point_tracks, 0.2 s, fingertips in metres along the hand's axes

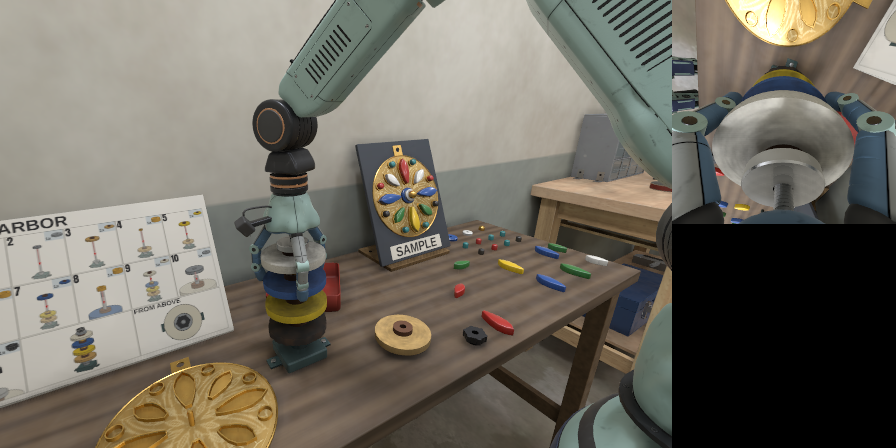R -73 90 577, 1 95 32, -33 -30 89, 103, tips 0 -59 147, 51 29 148, -53 30 147. Base. Camera 440, -1 -94 -33
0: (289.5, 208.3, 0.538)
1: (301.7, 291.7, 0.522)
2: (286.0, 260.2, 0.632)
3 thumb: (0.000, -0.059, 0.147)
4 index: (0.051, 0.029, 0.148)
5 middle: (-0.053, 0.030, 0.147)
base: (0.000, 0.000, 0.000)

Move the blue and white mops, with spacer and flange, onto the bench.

0: (289.1, 201.8, 0.534)
1: (300.2, 283.4, 0.525)
2: (286.4, 256.4, 0.621)
3 thumb: (0.000, -0.049, 0.148)
4 index: (0.034, 0.020, 0.147)
5 middle: (-0.035, 0.020, 0.148)
